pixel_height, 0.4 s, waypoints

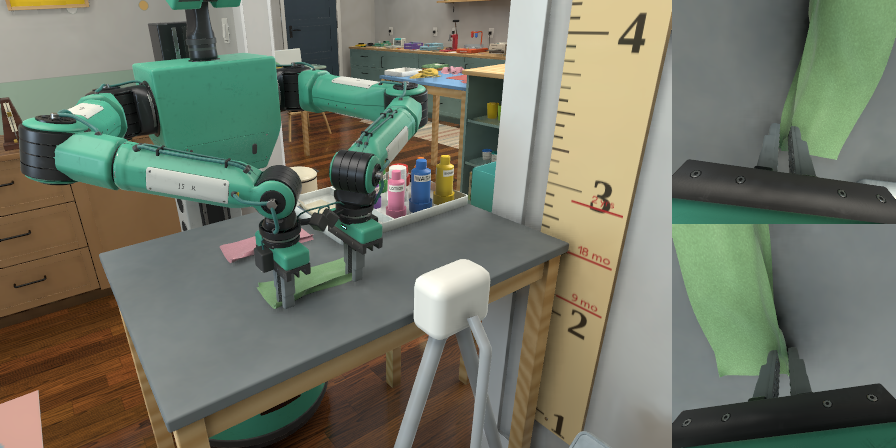R -115 475 741, -4 100 6, 56 7 -82, 12. L 12 475 823, -4 100 5, -56 -7 82, 12. Base. Camera 489, -2 41 91, 100 5 0

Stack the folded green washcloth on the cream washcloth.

R283296013500500500491 L351270014500500500491 B500500500
